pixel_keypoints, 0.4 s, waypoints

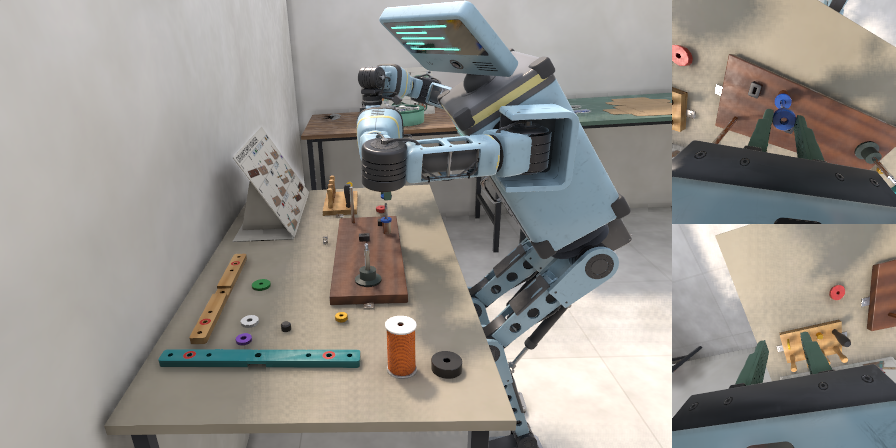R 133 -293 1734, 7 92 38, -6 38 -92, 46. L 141 -86 1411, 7 92 39, 12 38 -92, 30. Base. Camera 617, -7 -92 -38

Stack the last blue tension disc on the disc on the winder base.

R536321500 L547397503550460512548456493 B500500500
